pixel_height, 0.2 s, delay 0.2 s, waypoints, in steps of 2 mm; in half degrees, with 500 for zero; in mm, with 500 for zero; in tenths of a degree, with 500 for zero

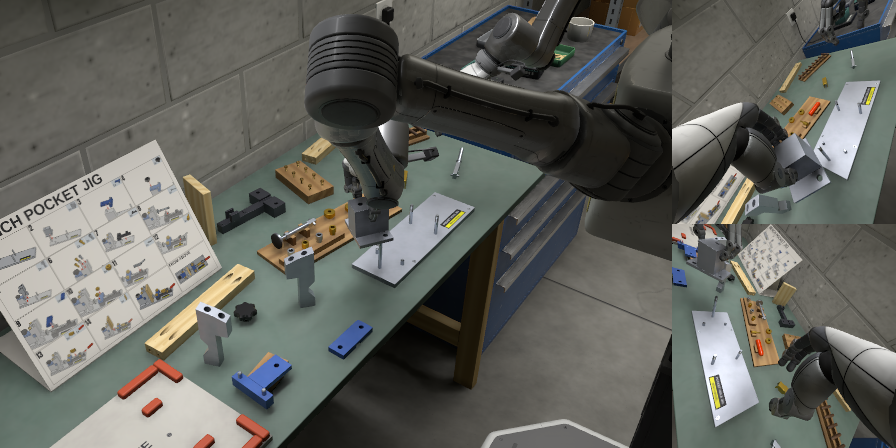R 260 749 1387, 0 100 0, -100 0 -3, 51, tips 13 17 134, 25 85 136, 7 85 135, -11 44 71. L 58 749 1083, 1 100 3, 32 3 -95, 34, tips 14 -24 134, 26 -75 135, 7 -75 135, -11 -47 60. Base. Camera 1806, 0 59 81, 100 0 0

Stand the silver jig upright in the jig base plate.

R453127529500500500499t500499500i500500500m500500500r500500499 L367205530497494502486t500471491i499514496m499514495r500500500 B500500500
